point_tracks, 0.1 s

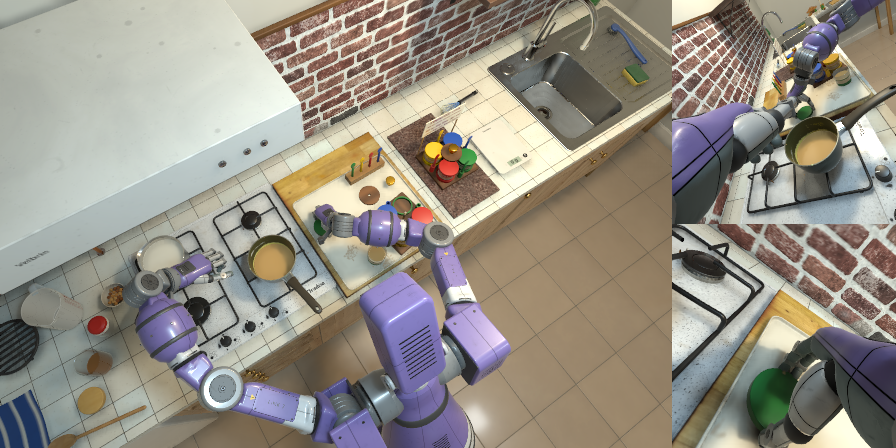R -45 5 1490, -2 40 92, -50 -80 34, 67, tips 15 5 125, 24 87 125, 5 87 125, -10 41 62. L -352 152 1143, 8 35 93, -66 72 -21, 0, tips 65 -95 80, 23 -80 105, 5 -84 111, -13 -79 106. Base. Camera 1411, 1 -40 -92
0: (322.3, 210.4, 1.380)
1: (328.6, 233.9, 1.476)
2: (316.9, 215.0, 1.505)
3: (0.015, 0.005, 0.125)
4: (0.024, 0.087, 0.125)
5: (0.005, 0.087, 0.125)
6: (-0.010, 0.041, 0.062)
10: (192.1, 266.8, 1.031)
11: (206.8, 280.1, 1.141)
12: (212.0, 274.7, 1.145)
13: (0.065, -0.095, 0.080)
14: (0.023, -0.080, 0.105)
15: (0.005, -0.084, 0.111)
16: (-0.013, -0.079, 0.106)
base: (0.000, 0.000, 0.000)

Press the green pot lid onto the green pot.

0: (322.3, 210.3, 1.381)
1: (327.6, 232.3, 1.479)
2: (317.9, 216.6, 1.503)
3: (0.018, 0.052, 0.114)
4: (0.022, 0.061, 0.122)
5: (0.006, 0.062, 0.119)
6: (-0.010, 0.041, 0.059)
10: (192.1, 266.7, 1.031)
11: (206.8, 280.0, 1.141)
12: (212.0, 274.7, 1.145)
14: (0.023, -0.081, 0.105)
15: (0.005, -0.085, 0.111)
16: (-0.014, -0.078, 0.106)
